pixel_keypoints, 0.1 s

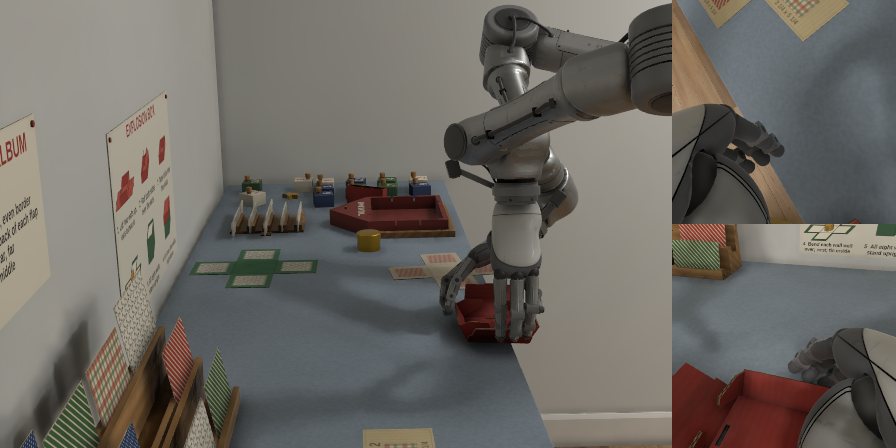R 254 135 1609, 0 95 -32, -100 2 6, 104, tips 8 -20 128, 25 123 129, 7 124 129, -12 125 125. L 239 108 1441, 5 74 67, 2 -67 74, 104, tips 8 17 129, 25 -115 133, 6 -117 133, -11 -116 129. Base. Camera 591, -3 -97 -26

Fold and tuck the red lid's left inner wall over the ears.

R652518500693623500619625500t501508505i500489506m500489506r500489506 L667527500657574499666666498t501494503i500511502m500511502r500511502 B500500500
